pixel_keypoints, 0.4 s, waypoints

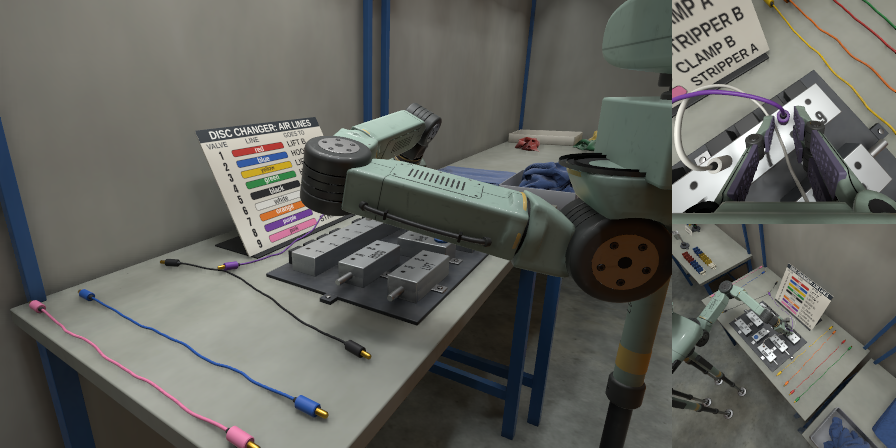R 139 -57 1093, -15 61 78, 96 -11 27, 24. Base. Camera 362, -2 -95 -31

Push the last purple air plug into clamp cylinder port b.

R567374461546433462563432462 B500500500
